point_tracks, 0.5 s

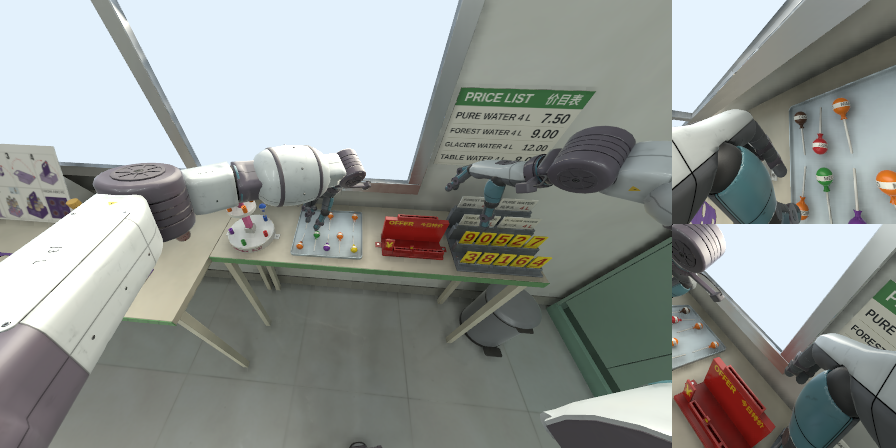R 360 -56 612, -3 60 80, -30 -77 57, 119, tips 21 -14 152, 30 130 154, 6 130 154. L -83 -9 796, -30 89 34, 57 45 -68, 22, tips 21 -29 153, 22 -88 155, 9 -54 93. Base. Camera 677, 0 -68 -74
0: (492.7, 167.2, 0.516)
1: (483.7, 221.8, 0.573)
2: (451.6, 185.2, 0.652)
3: (0.021, -0.014, 0.152)
4: (0.030, 0.130, 0.154)
5: (0.006, 0.130, 0.154)
10: (321.0, 188.6, 0.756)
11: (314.6, 223.1, 0.782)
12: (308.7, 218.0, 0.810)
13: (0.021, -0.029, 0.153)
14: (0.022, -0.088, 0.155)
15: (0.009, -0.054, 0.093)
base: (0.000, 0.000, 0.000)

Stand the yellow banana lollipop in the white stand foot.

0: (492.8, 167.1, 0.516)
1: (483.9, 221.7, 0.572)
2: (451.7, 185.2, 0.651)
5: (0.006, 0.130, 0.155)
10: (333.9, 209.5, 0.680)
11: (344.2, 238.1, 0.752)
12: (334.6, 233.5, 0.774)
14: (0.022, -0.087, 0.155)
